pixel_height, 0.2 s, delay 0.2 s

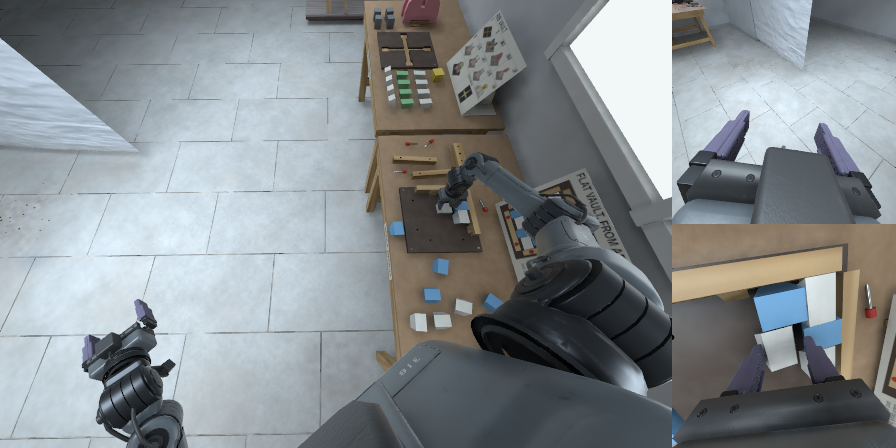R 479 865 424, 26 97 0, 97 -26 2, 55. L -508 570 -25, -72 44 55, 66 17 73, 94. Base. Head -36 69. Camera 926, 0 93 36, 100 0 0

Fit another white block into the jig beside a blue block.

R451203069500500500500 L118322356 B500500500
